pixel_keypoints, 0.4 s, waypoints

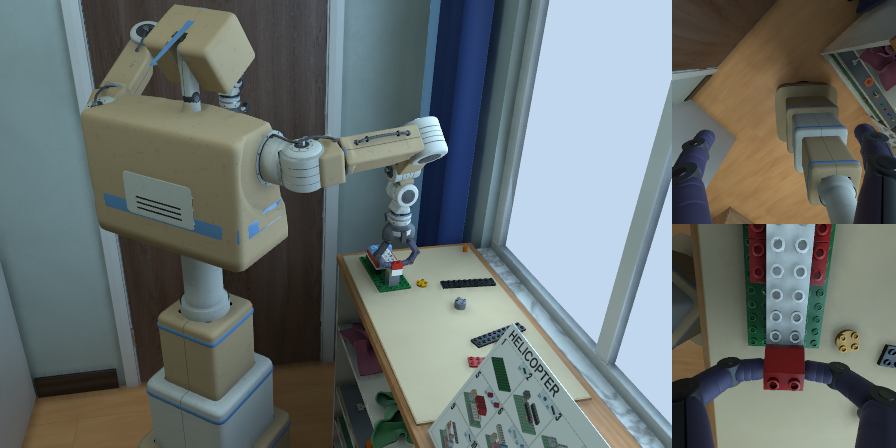R 168 123 1735, -3 88 47, 96 -10 25, 26, tips 0 -22 129, 0 21 129. L -309 -210 1835, -3 89 46, 89 24 -40, 126, tips 0 75 146, 0 -74 147. Base. Camera 1857, 3 -88 -46

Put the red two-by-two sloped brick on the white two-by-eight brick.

R561507499550565499567561500t500494500i500504500 L394336500 B500500500
